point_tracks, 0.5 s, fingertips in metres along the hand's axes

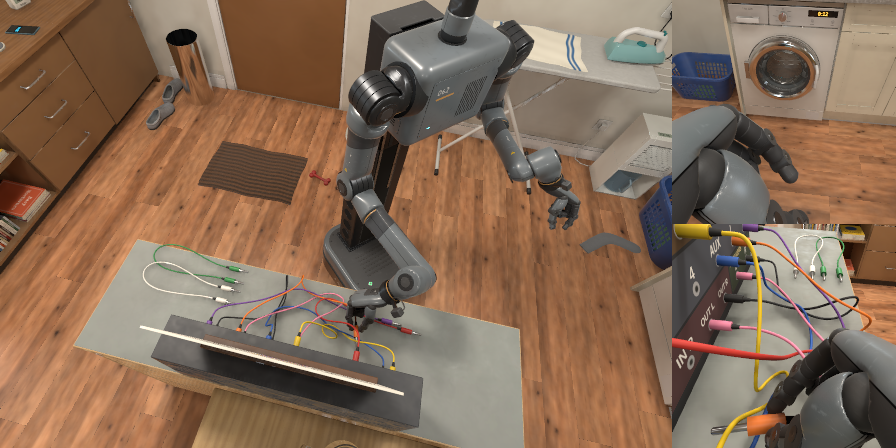R 58 284 1003, -16 88 45, -90 -32 30, 1, tips 15 34 124, 24 58 126, 6 45 64, -14 43 58. L 684 1 1106, -5 91 41, -96 6 -26, 12, tips 17 -27 123, 25 -66 125, 6 -44 75, -13 -40 67. Base. Camera 1076, 5 -52 -85
0: (364.5, 290.9, 0.949)
1: (359.4, 326.5, 1.000)
2: (352.6, 323.5, 1.006)
3 thumb: (0.015, 0.034, 0.124)
4 index: (0.024, 0.058, 0.126)
5 middle: (0.006, 0.045, 0.064)
6 ring: (-0.014, 0.043, 0.058)
10: (569.8, 186.2, 1.057)
11: (553.4, 223.8, 1.102)
12: (561.7, 223.2, 1.110)
13 thumb: (0.017, -0.027, 0.123)
14 index: (0.025, -0.066, 0.125)
15 middle: (0.006, -0.044, 0.075)
16 ring: (-0.013, -0.040, 0.067)
base: (0.000, 0.000, 0.000)

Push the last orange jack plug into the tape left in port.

0: (365.2, 305.8, 0.957)
1: (354.8, 339.5, 1.008)
2: (348.9, 335.1, 1.016)
3 thumb: (0.017, 0.044, 0.122)
4 index: (0.024, 0.050, 0.123)
10: (569.7, 186.2, 1.057)
11: (553.4, 223.8, 1.102)
12: (561.7, 223.1, 1.110)
13 thumb: (0.017, -0.026, 0.123)
15 middle: (0.006, -0.044, 0.074)
